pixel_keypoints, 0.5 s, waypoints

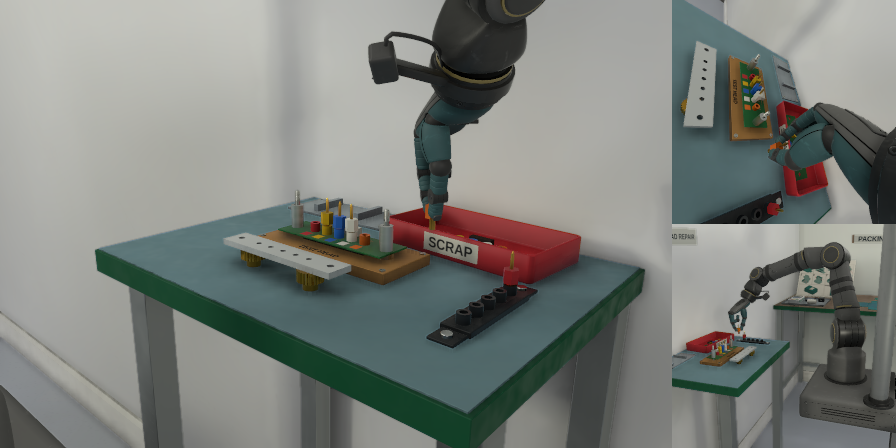R 90 -17 536, 0 97 24, -6 -24 97, 1, tips 13 30 104, 14 50 105, 6 37 54. Base. Camera 206, 0 -96 -27

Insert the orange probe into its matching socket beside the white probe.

R533270614529452610531448598t502509497i501491497m500501499 B500500500
